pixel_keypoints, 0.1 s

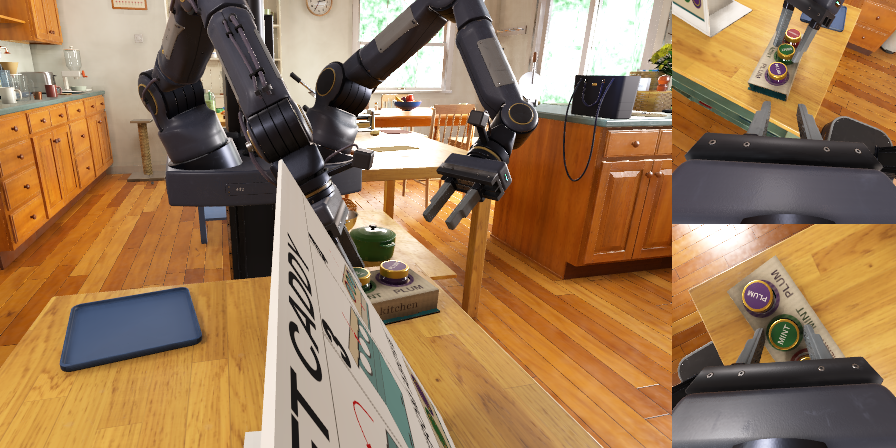R 26 69 662, 45 86 24, -12 32 -94, 56. L 173 -12 753, -63 73 -26, -61 -26 75, 37. Camera 1131, 1 -95 -32

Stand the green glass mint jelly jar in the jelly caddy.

R473411492515508499509538482 L643412500
